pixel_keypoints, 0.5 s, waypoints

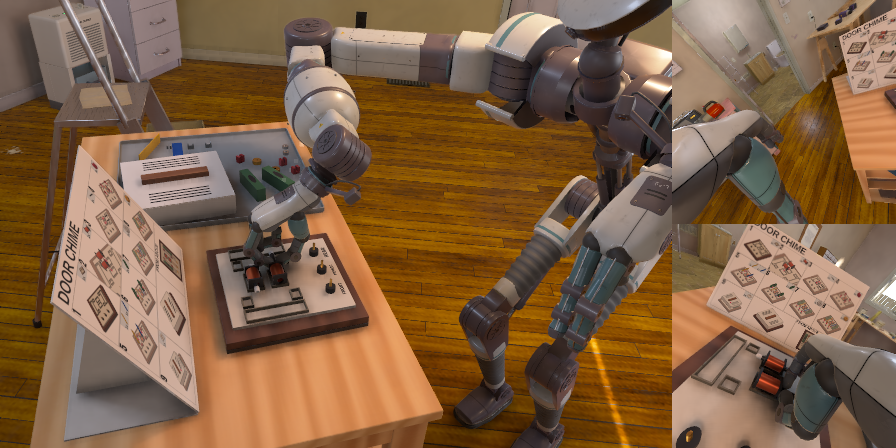R -119 77 1089, -11 87 49, -97 3 -25, 0, tips 24 45 134, 27 70 136, 9 55 79. L 304 89 663, -5 82 57, 72 -37 59, 119, tips 22 14 152, 30 -130 154, 6 -130 154. Base. Camera 732, 5 -82 -57

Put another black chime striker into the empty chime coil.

R441477500445558501431558499t500495500i499507500m500500508 B500500500
